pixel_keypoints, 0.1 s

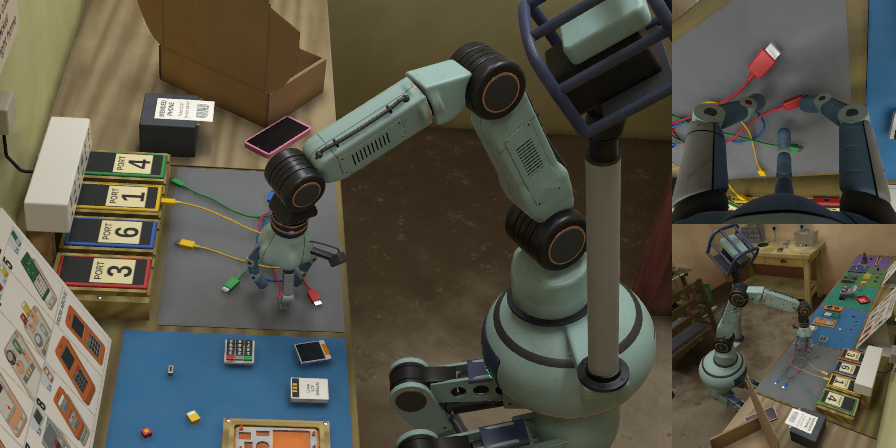R -93 108 1826, -12 70 70, -77 38 -52, 46, tips 0 -33 146, 24 14 145, -28 16 147. Base. Camera 1227, 9 -79 -61

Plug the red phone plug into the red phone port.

R451524501461581503427609500t500500500i512507505m500500500 B500500500
